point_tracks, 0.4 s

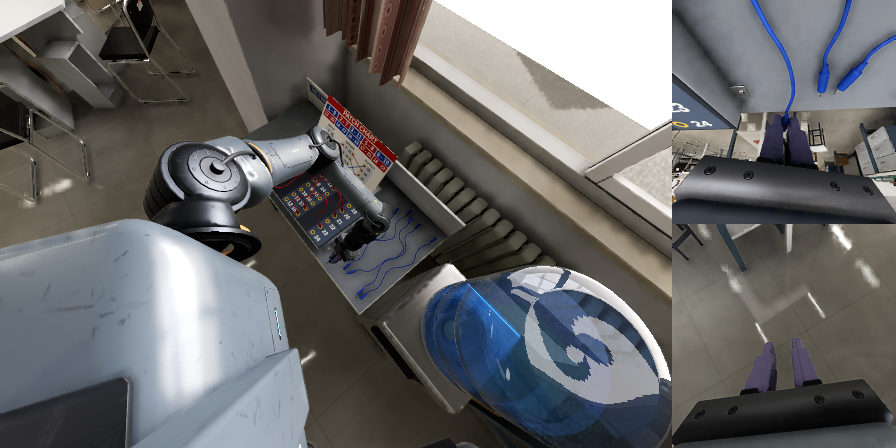R -430 470 808, -51 40 76, -29 -91 28, 24. L -8 140 898, -50 55 67, 38 83 -41, 10. Base. Head 74 69. Camera 1744, 0 -36 -93
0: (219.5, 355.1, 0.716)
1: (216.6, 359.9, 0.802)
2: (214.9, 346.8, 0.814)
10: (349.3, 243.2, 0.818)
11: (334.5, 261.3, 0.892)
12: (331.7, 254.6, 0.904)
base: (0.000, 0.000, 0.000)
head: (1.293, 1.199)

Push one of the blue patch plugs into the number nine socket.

0: (219.5, 355.0, 0.717)
1: (216.6, 359.8, 0.802)
2: (214.9, 346.7, 0.815)
10: (337.4, 235.5, 0.769)
11: (322.5, 263.1, 0.806)
12: (321.0, 259.4, 0.821)
